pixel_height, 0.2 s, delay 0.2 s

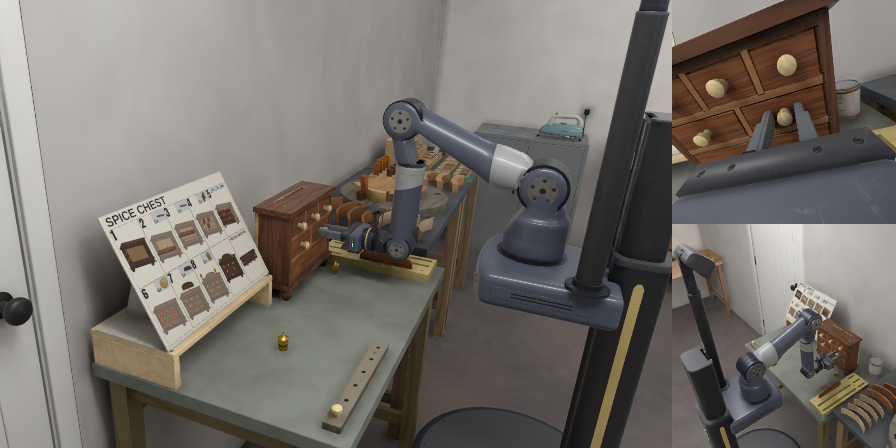R -4 545 1417, -93 0 38, 38 0 93, 31. Base. Camera 685, 2 35 94, 100 -5 0

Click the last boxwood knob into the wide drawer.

R326230140 B499500500
